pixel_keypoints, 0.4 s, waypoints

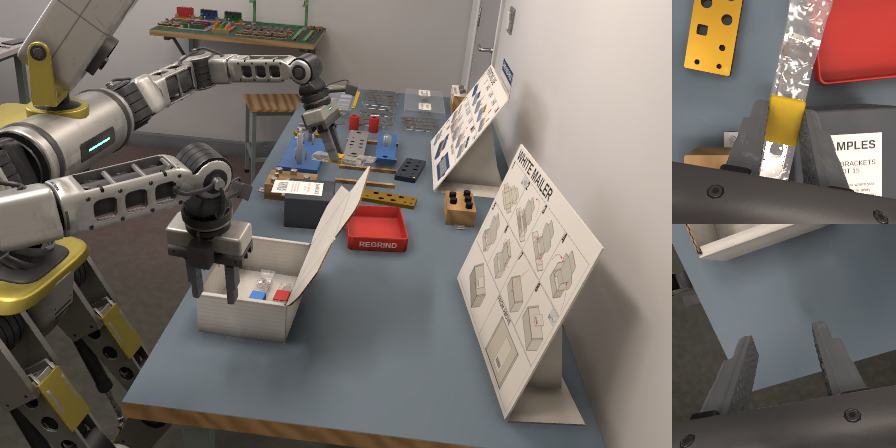R -181 100 1023, -3 82 58, 97 16 -17, 44. L 0 -166 1618, 33 90 29, -29 39 -87, 25. Base. Camera 677, 7 -90 -43

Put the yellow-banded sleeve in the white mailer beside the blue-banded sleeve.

R372502499359594499399605499 L483322499497398501502391497 B487499527
